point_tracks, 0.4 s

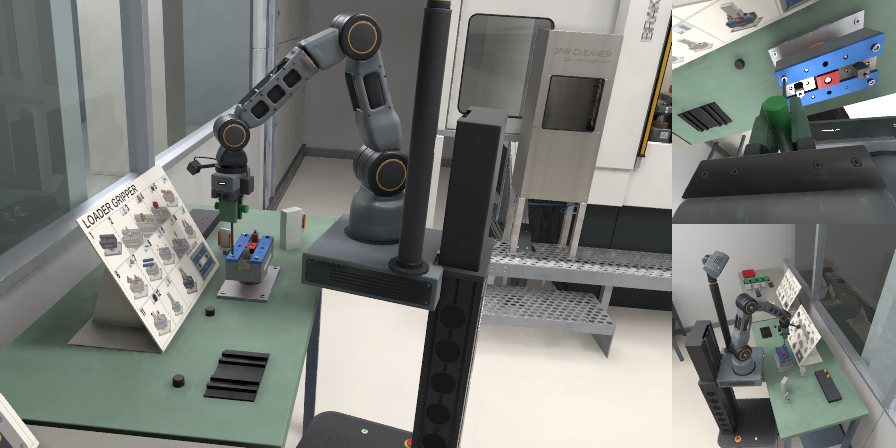R -236 -21 1333, -6 94 35, 24 -32 92, 17. Base. Camera 1516, 6 -94 -34
0: (230.3, 162.0, 1.291)
1: (226.9, 216.4, 1.316)
2: (233.5, 211.4, 1.350)
base: (0.000, 0.000, 0.000)

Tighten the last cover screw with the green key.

0: (231.4, 161.8, 1.294)
1: (227.0, 213.8, 1.332)
2: (235.7, 213.1, 1.340)
